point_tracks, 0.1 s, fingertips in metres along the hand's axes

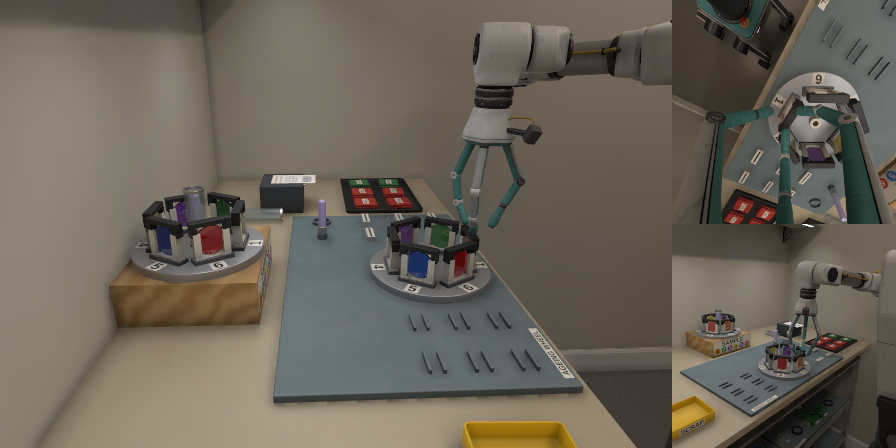R 255 -4 826, 0 93 37, -100 2 -5, 38, tips 0 -25 200, 23 15 201, -21 14 201. Base. Camera 414, 0 -93 -37
0: (485.2, 155.2, 0.781)
1: (492.9, 220.5, 0.827)
2: (461.1, 221.1, 0.825)
3 thumb: (0.000, -0.025, 0.200)
4 index: (0.023, 0.015, 0.201)
5 middle: (-0.021, 0.014, 0.201)
base: (0.000, 0.000, 0.000)

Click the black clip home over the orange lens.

0: (484.9, 155.4, 0.781)
1: (492.1, 220.7, 0.828)
2: (461.4, 221.3, 0.825)
4 index: (0.022, 0.013, 0.200)
5 middle: (-0.021, 0.013, 0.200)
